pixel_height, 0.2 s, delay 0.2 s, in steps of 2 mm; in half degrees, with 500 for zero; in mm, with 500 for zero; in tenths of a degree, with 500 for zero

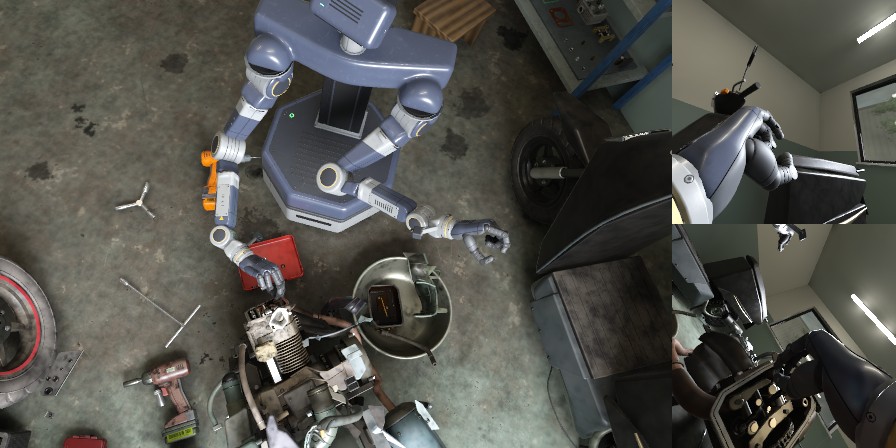R -29 1284 282, 39 42 -82, 67 -74 -6, 3, tips 16 37 124, 25 55 126, 6 55 125, -10 42 56, -22 42 51. L 511 964 315, 57 -4 -82, -40 86 -32, 12, tips 18 -28 106, 17 -66 108, 6 -43 74, -10 -40 66, -22 -39 60. Base. Camera 1641, 10 92 37, 99 -11 0

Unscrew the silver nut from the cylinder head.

R276294178464459578497t499516494i498492497m500494497r500500500l500500500 L500257338500500500501t500500500i500500500m500499499r500500500l500500500 B500500500
